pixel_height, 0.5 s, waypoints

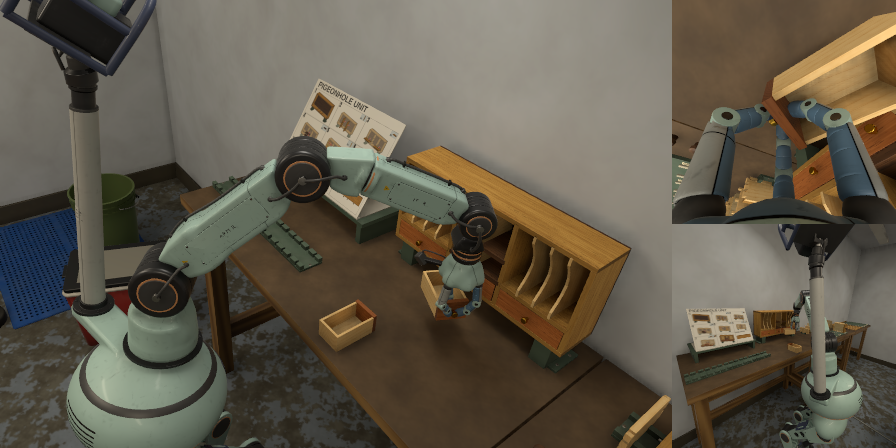R 306 811 861, 1 100 1, 78 -1 62, 11, tips 0 -14 145, 12 6 146, -11 6 145. Base. Camera 943, 3 57 82, 100 -6 0

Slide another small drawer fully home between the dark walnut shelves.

R440299158501567501490t500515492i478488485m520489486 B500500500
